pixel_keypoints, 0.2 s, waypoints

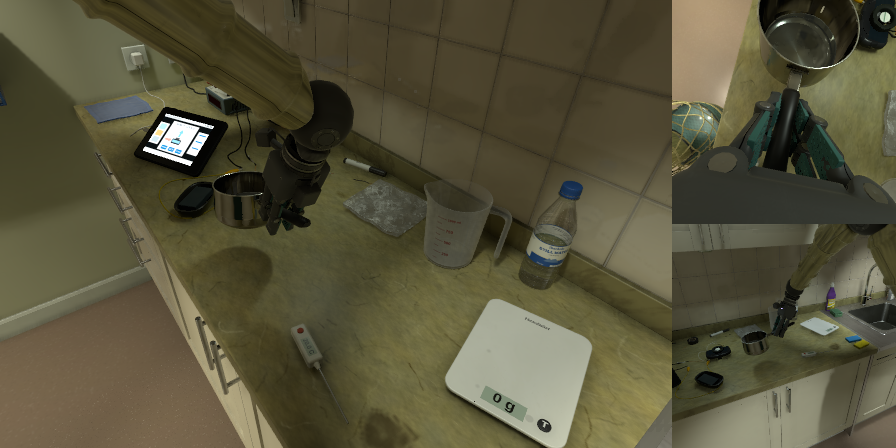R -100 -14 707, -34 54 77, 81 -25 53, 19. Camera 570, 1 -80 -60

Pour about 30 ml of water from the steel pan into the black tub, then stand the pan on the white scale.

R485450448459509473469504458
